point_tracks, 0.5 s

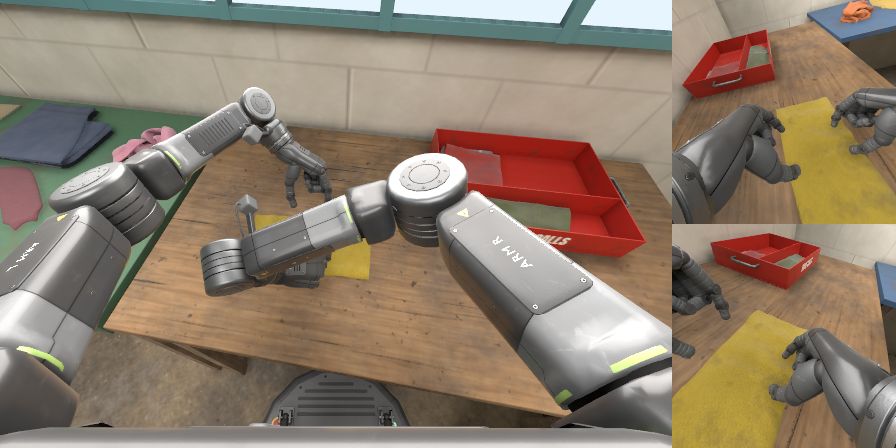R -59 76 610, 0 13 99, 100 -1 0, 30, tips 15 16 124, 15 78 126, 6 43 74, -10 40 66, -21 39 60. L -59 -50 641, 1 87 49, -100 1 -1, 39, tips 15 -9 125, 15 -84 126, 6 -43 74, -10 -40 66, -21 -39 60. Base. Head 0 52. Camera 1370, 0 -58 -82
0: (302.2, 256.8, 0.491)
1: (297.0, 257.7, 0.610)
2: (319.7, 257.5, 0.610)
3: (0.015, 0.016, 0.124)
4: (0.015, 0.078, 0.126)
5: (0.006, 0.043, 0.074)
6: (-0.010, 0.040, 0.066)
7: (-0.021, 0.039, 0.060)
10: (306.2, 149.1, 0.582)
11: (296.4, 201.4, 0.640)
12: (322.1, 201.1, 0.641)
13: (0.015, -0.009, 0.125)
14: (0.015, -0.084, 0.126)
15: (0.006, -0.043, 0.074)
16: (-0.010, -0.040, 0.066)
17: (-0.021, -0.039, 0.060)
base: (0.000, 0.000, 0.000)
head: (0.001, 0.908)

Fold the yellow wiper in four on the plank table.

0: (302.2, 256.8, 0.491)
1: (298.5, 257.7, 0.610)
2: (318.2, 257.6, 0.610)
3: (0.015, 0.020, 0.125)
4: (0.015, 0.073, 0.125)
5: (0.006, 0.043, 0.073)
7: (-0.021, 0.039, 0.059)
10: (306.2, 149.2, 0.582)
11: (296.4, 201.4, 0.640)
12: (322.1, 201.2, 0.641)
15: (0.006, -0.043, 0.073)
